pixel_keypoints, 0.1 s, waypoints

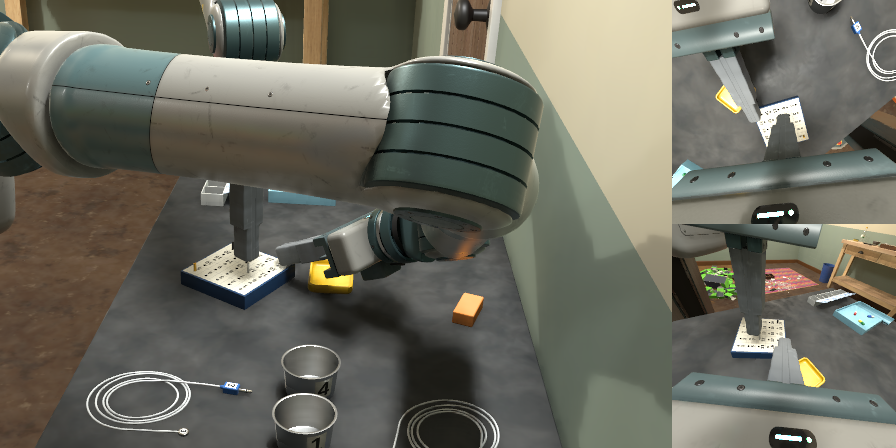R -58 37 1086, -69 15 71, 65 -30 69, 0. L -107 29 1049, -4 90 43, -66 30 -69, 0. Camera 1343, 4 -90 -43

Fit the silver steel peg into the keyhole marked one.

R519523500447549501458541501 L410396503399541499421530506
